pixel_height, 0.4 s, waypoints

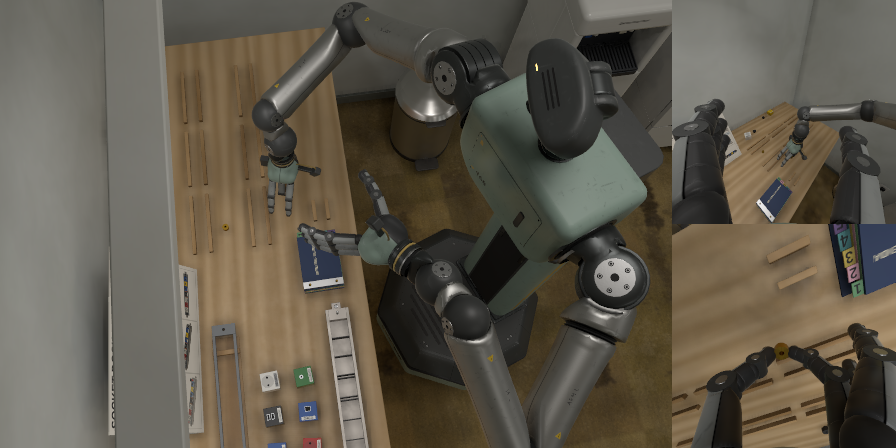R -142 1667 704, -2 100 -5, -17 -6 -98, 12, tips 0 -18 145, 23 78 145, 0 11 146, -23 78 145. L -3 1136 436, -71 24 66, 68 -4 73, 126, tips 0 76 145, 23 -74 147, 0 -74 147, -23 -74 147. Base. Camera 1758, -1 94 33, 100 1 0

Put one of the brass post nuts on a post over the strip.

R297206089490540528488t500507498i500500500m500490496r500500500 L337205622 B500500500
